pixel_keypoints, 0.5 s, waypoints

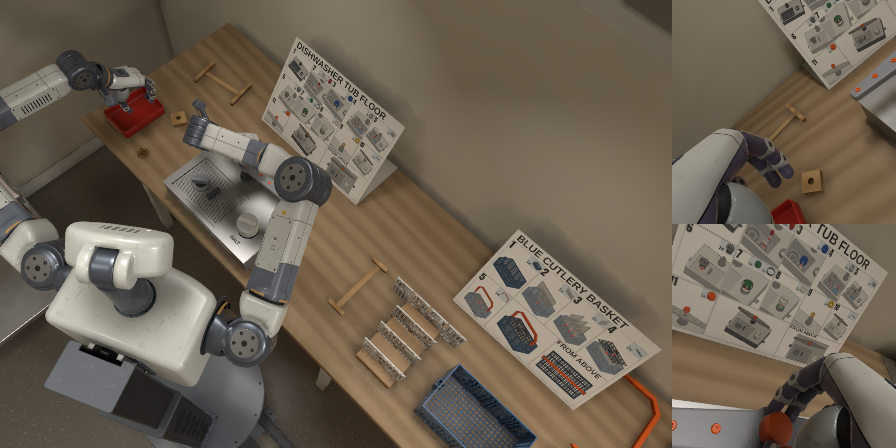R -243 -179 1505, -8 41 91, 93 -30 21, 21, tips 14 27 124, 25 63 126, 6 63 125, -10 43 56, -22 41 51. L -535 -329 1493, -8 42 91, -74 59 -33, 46, tips 15 -16 124, 24 -78 125, 6 -77 125, -10 -40 66, -21 -39 59. Base. Camera 1478, 8 -41 -91

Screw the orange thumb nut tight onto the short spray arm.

R408364500407397504414404495t504521494i497488496m500494498r501499500l500500500 L292275500294327501313310499t500500500i500500500m500499500r500500500l500500499 B500500500
